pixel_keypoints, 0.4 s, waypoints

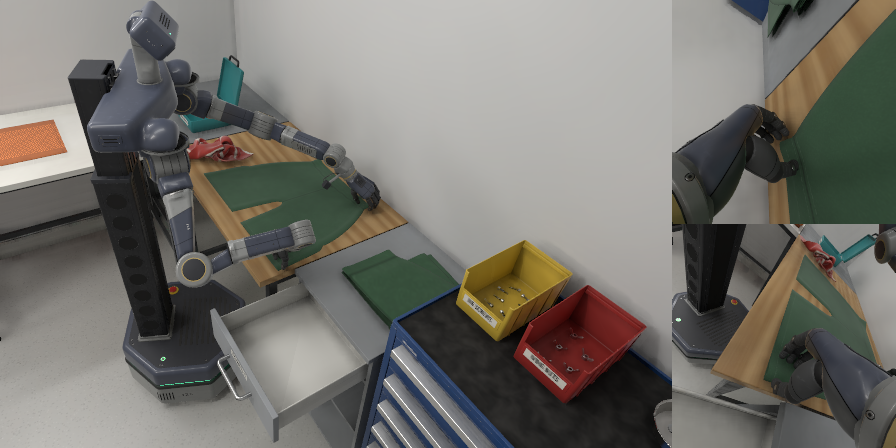R -179 123 1475, -8 76 64, -47 -59 65, 35, tips 16 26 124, 21 76 125, 4 76 125, -12 73 122, -28 75 109. L 109 -75 1749, 15 54 83, -80 -42 42, 42, tips 15 -18 124, 21 -73 125, 4 -75 126, -12 -76 122, -28 -78 109. Base. Camera 1857, 8 -77 -63

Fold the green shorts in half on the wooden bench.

R444514501446559508443554493t502524492i500483497m500490498r500496500l500496500 L524442501524468498531473504t502477495i500510498m500506499r500507500l500507500 B500500500
